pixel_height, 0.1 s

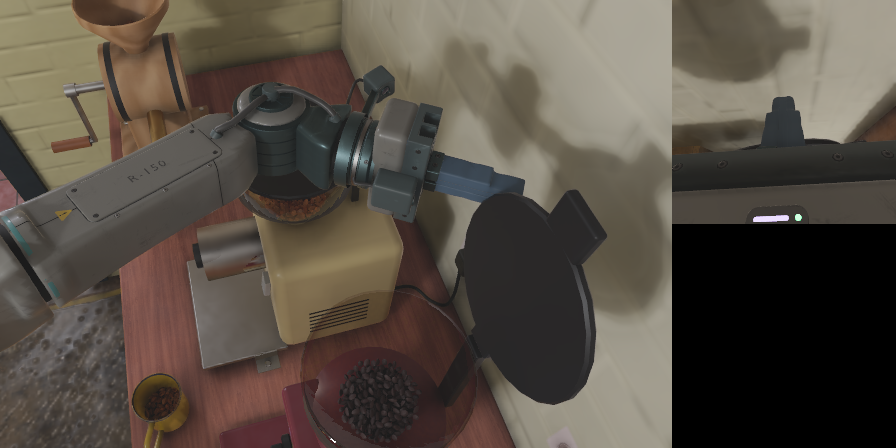R 159 382 293, 95 0 -32, 0 -100 0, 0. Camera 933, 2 83 56, 100 -2 0

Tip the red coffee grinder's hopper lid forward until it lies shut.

R493203551500500501501
